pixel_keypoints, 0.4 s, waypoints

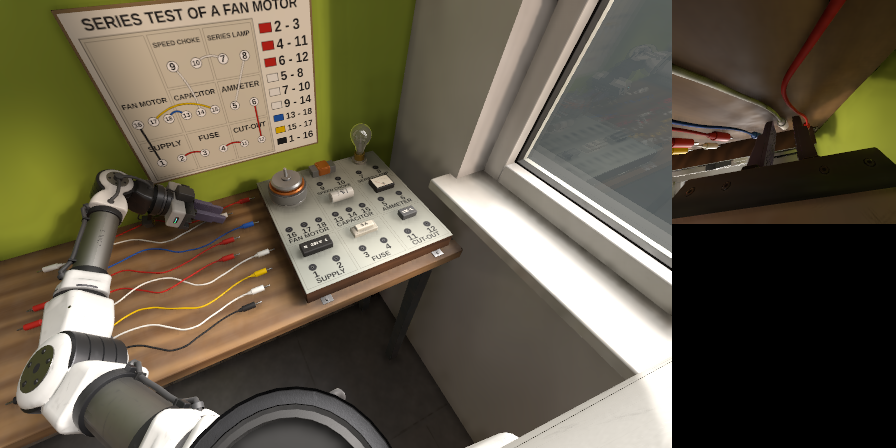R -299 -25 771, 70 20 69, -41 -67 61, 25. Base. Camera 567, 0 -68 -74

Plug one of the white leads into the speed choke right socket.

R332467501383489511382481491 B500500500
